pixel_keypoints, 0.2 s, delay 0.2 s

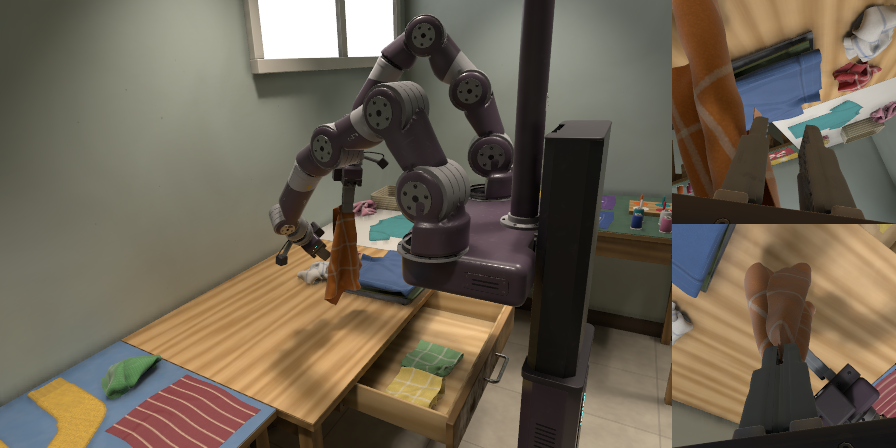R 31 -46 1238, -7 94 33, 16 34 -93, 3. L -39 79 1282, 40 41 82, -58 -58 57, 26. Base. Camera 1485, -7 -94 -32

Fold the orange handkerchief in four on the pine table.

R513411505508472500510475507 L461516487475534488485547487 B500500500
